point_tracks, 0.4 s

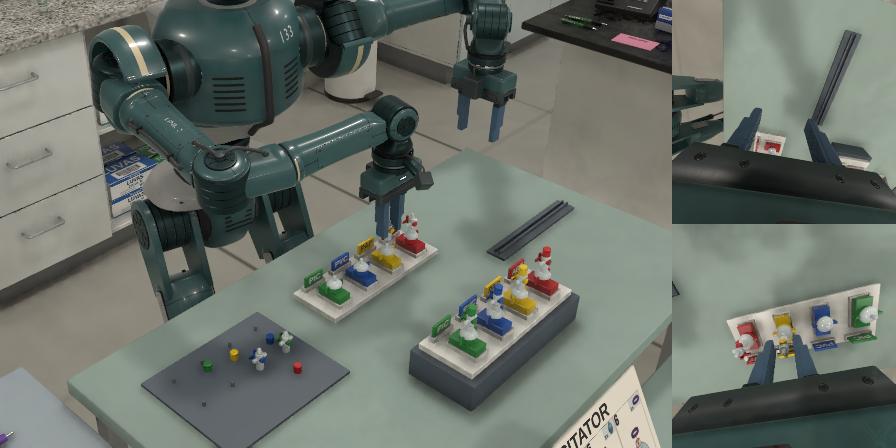R 92 4 1548, -1 84 55, -68 39 -62, 25. L 266 -178 1663, -2 84 54, 73 38 -57, 60. Base. Camera 946, 1 -84 -55
0: (390.9, 165.0, 1.482)
1: (396.1, 220.2, 1.561)
2: (379.5, 230.4, 1.534)
10: (484.4, 67.7, 1.598)
11: (495.2, 134.7, 1.640)
12: (459.9, 120.9, 1.686)
base: (0.000, 0.000, 0.000)

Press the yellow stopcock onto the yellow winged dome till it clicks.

0: (390.5, 174.3, 1.491)
1: (394.0, 229.6, 1.568)
2: (380.9, 237.7, 1.546)
